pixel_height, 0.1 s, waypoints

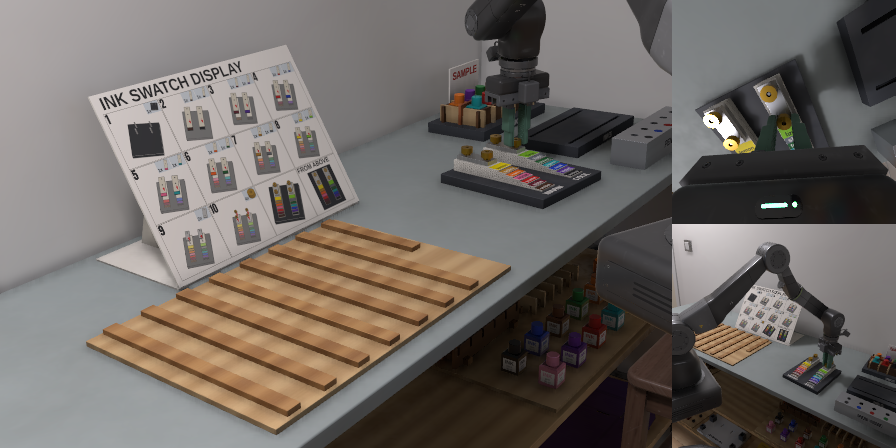R 315 502 1642, 0 100 0, 90 0 43, 20. Base. Camera 566, -2 37 93, 100 4 0

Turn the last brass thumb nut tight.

R515137063500574500480 B500499500
